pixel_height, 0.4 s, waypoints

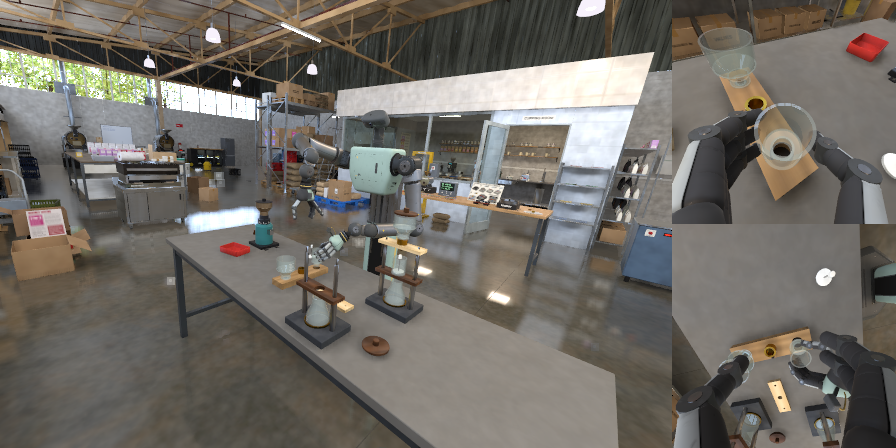R -147 348 1440, -2 100 -1, 82 3 58, 82, tips 0 -50 145, 23 48 147, 0 49 147, -23 101 131. L -59 531 1380, -80 57 -18, -22 0 98, 51, tips 0 35 144, 23 -30 146, 0 -34 147, -23 -32 146. Base. Camera 640, 2 25 97, 100 -7 0

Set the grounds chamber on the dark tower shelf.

R303215292500500500501t500499500i500500500m500500500r500502498 L319256151500452500486t500476494i500512498m500516497r500514497 B500500500
